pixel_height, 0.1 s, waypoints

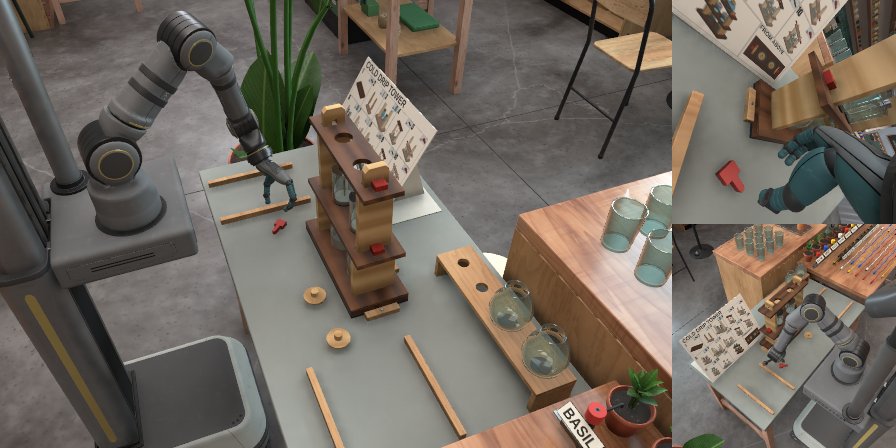R -169 920 1097, -15 96 -24, 91 3 -42, 43, tips 13 11 105, 18 67 105, 3 67 105. Base. Camera 1011, -2 67 74, 100 3 0

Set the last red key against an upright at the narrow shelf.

R279211045503502495501t500500499i500501500m500500500 B500501500
